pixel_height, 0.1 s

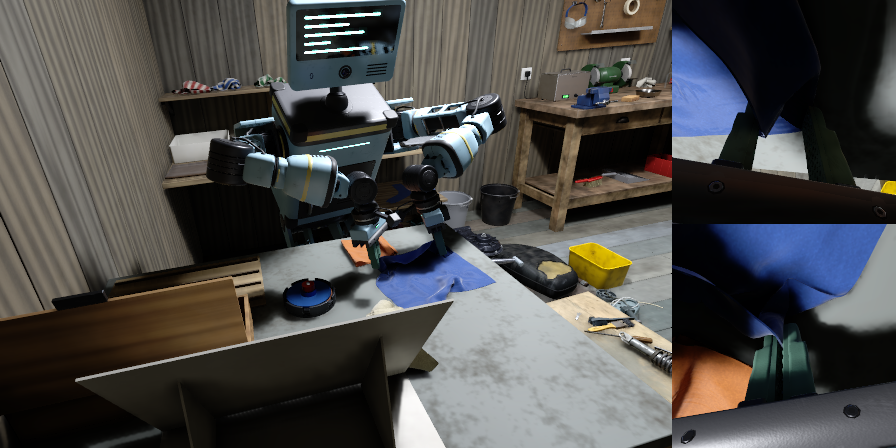R 69 527 893, 16 99 -4, -50 4 -86, 2. L 253 536 970, 28 96 -8, 4 7 100, 32. Base. Camera 558, -3 42 91, 100 7 0

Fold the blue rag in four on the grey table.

R375262031500500500503 L441245023500500500504 B500500500
